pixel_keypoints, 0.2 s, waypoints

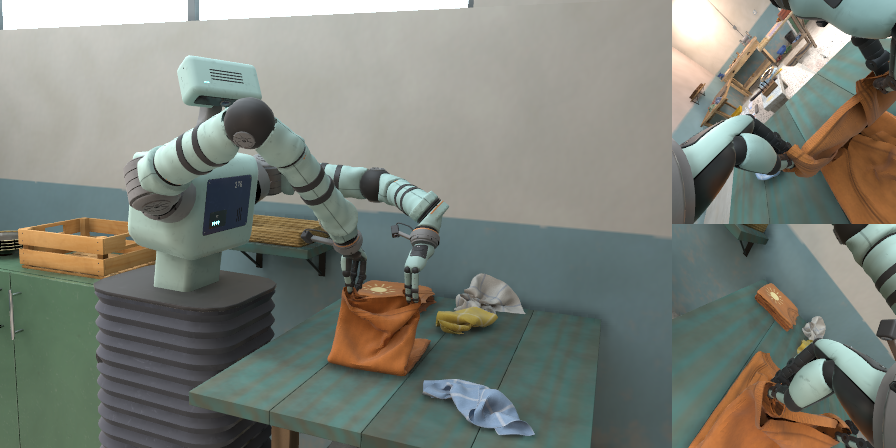R 40 145 1410, -3 99 16, 53 -12 84, 0, tips 13 27 103, 17 35 103, 4 33 103. L 165 158 1352, -3 99 16, 29 -15 94, 0, tips 10 -37 104, 19 -44 106, 3 -42 105. Base. Camera 1324, 3 -99 -16

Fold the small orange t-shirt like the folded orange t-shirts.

R518517501513596499520593503t505534481i497480485m501493494 L577527502t509463475i496528483m501513492
